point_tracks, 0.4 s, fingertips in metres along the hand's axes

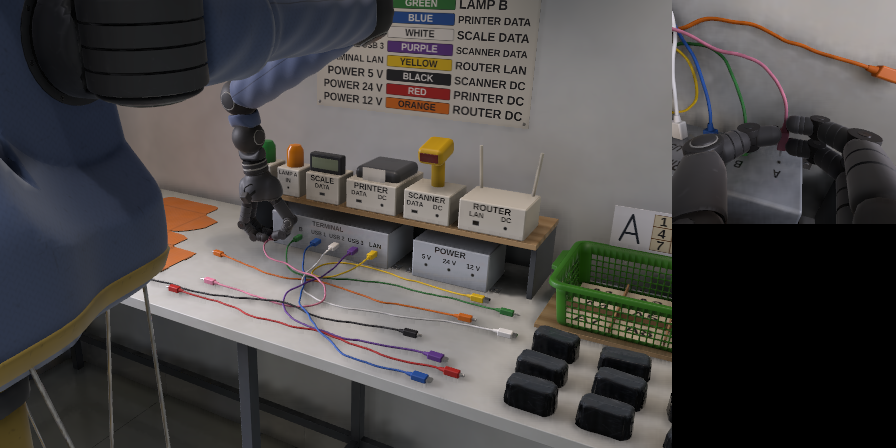R -158 37 1691, 17 91 38, -90 -1 44, 4, tips 0 -15 158, 15 11 159, -15 13 160. Base. Camera 662, 0 -94 -35
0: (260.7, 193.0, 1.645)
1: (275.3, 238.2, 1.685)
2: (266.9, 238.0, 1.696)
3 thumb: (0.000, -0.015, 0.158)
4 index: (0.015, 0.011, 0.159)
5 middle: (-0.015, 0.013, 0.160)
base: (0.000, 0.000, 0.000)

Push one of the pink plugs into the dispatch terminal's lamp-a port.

0: (263.5, 192.0, 1.655)
1: (277.2, 237.2, 1.695)
2: (270.3, 237.0, 1.704)
3 thumb: (0.000, -0.002, 0.151)
4 index: (0.015, 0.002, 0.154)
5 middle: (-0.015, 0.002, 0.154)
